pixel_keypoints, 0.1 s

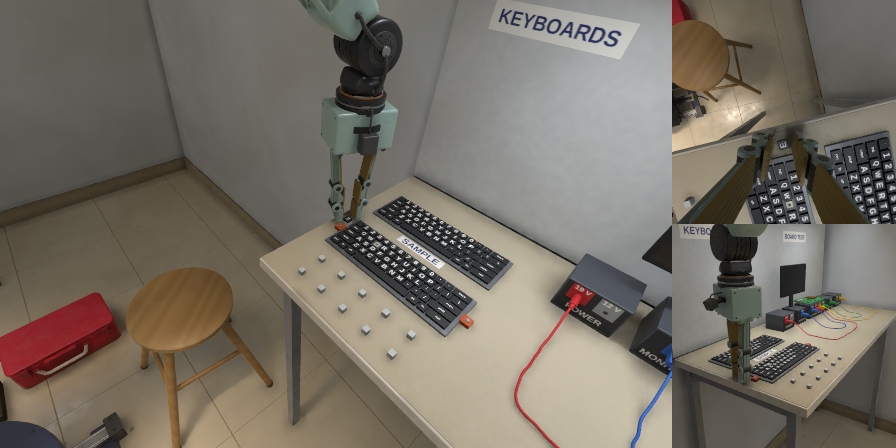R 25 -33 767, -7 76 65, 93 -18 32, 29. Base. Camera 495, 8 -76 -65

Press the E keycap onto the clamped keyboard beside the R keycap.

R516408501 B500500500
